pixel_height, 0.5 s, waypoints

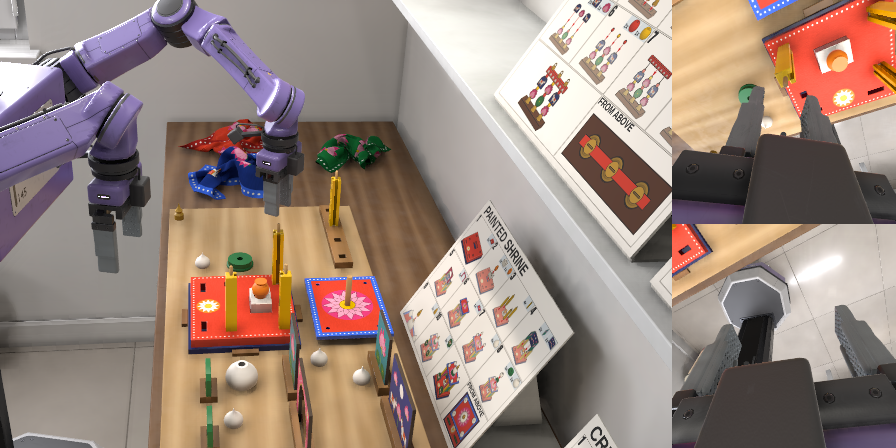R -281 672 1079, 0 100 0, -12 0 -99, 94. L -65 789 1450, 0 100 0, -43 0 -90, 38. Base. Camera 1012, 3 50 87, 100 -6 0

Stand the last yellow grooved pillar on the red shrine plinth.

R120245341500500500500 L319174202500575500501
